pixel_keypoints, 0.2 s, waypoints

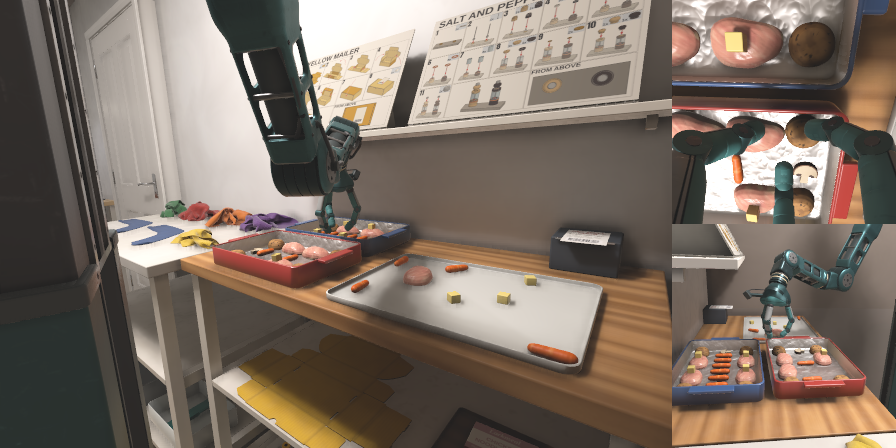R 0 3 903, 4 96 27, 34 24 -91, 43, tips 0 -29 152, 26 15 152, -26 15 152. Base. Camera 270, -5 -98 -19

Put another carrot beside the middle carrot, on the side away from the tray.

R542435427537504427548512431t500502500i496497499m504497499 B501500500
